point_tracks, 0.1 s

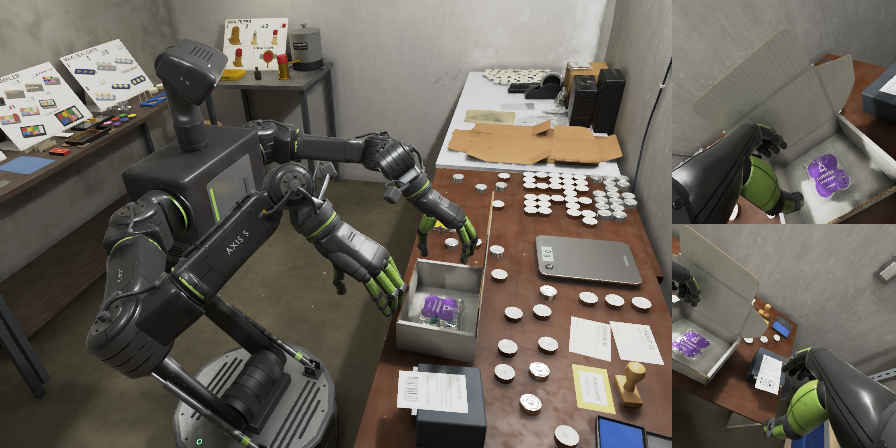R 50 113 770, 9 82 57, 92 15 -36, 72, tips 15 3 124, 21 89 126, 4 91 125, -12 91 122, -28 95 107. L 227 62 997, 8 87 48, -93 -10 34, 66, tips 15 -7 124, 21 -88 126, 4 -88 125, -13 -89 122, -27 -86 110. Base. Camera 761, -8 -84 -54
0: (361.6, 232.9, 0.702)
1: (339.5, 286.9, 0.786)
2: (393.4, 298.2, 0.754)
3: (0.015, 0.003, 0.124)
4: (0.021, 0.089, 0.126)
5: (0.004, 0.091, 0.125)
6: (-0.012, 0.091, 0.122)
7: (-0.028, 0.095, 0.107)
10: (444.7, 201.4, 0.939)
11: (422.5, 250.0, 1.012)
12: (464.0, 255.1, 0.983)
13: (0.015, -0.007, 0.124)
14: (0.021, -0.088, 0.126)
15: (0.004, -0.088, 0.125)
16: (-0.013, -0.089, 0.122)
17: (-0.027, -0.086, 0.110)
base: (0.000, 0.000, 0.000)

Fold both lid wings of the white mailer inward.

0: (390.7, 224.2, 0.699)
1: (372.4, 278.6, 0.784)
2: (414.9, 286.4, 0.759)
3: (0.015, 0.016, 0.124)
4: (0.021, 0.078, 0.126)
5: (0.004, 0.079, 0.125)
6: (-0.012, 0.079, 0.122)
7: (-0.027, 0.085, 0.109)
10: (446.9, 175.4, 0.960)
11: (429.0, 226.9, 1.023)
12: (459.3, 230.2, 1.001)
13: (0.015, -0.020, 0.124)
14: (0.021, -0.077, 0.126)
15: (0.004, -0.076, 0.125)
16: (-0.013, -0.078, 0.122)
17: (-0.028, -0.079, 0.109)
